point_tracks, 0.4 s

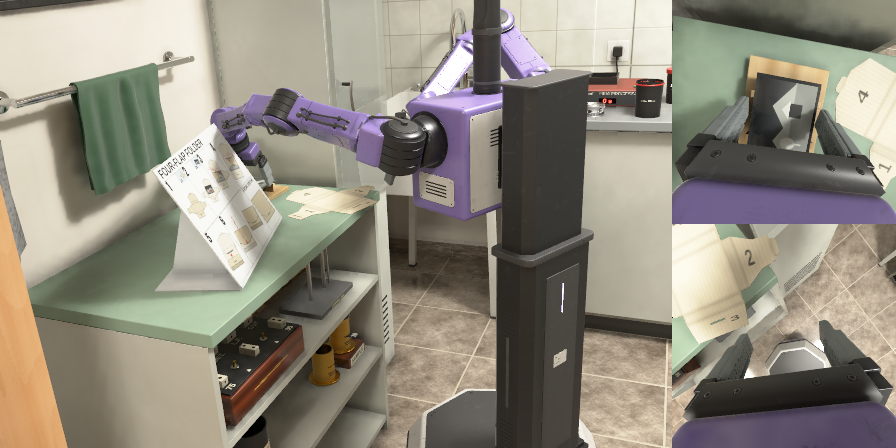R 184 -134 1902, -18 74 64, 80 -26 53, 94. L -237 -129 2024, 26 70 67, 89 9 -44, 94. Base. Camera 626, -8 -93 -35
0: (414.1, 137.3, 1.825)
1: (386.9, 178.5, 1.872)
2: (418.5, 169.0, 1.932)
10: (238.5, 146.2, 1.944)
11: (269.7, 179.7, 1.999)
12: (236.6, 177.0, 2.049)
base: (0.000, 0.000, 0.000)

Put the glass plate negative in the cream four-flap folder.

10: (238.8, 146.8, 1.945)
11: (269.6, 180.1, 2.000)
12: (237.3, 177.6, 2.049)
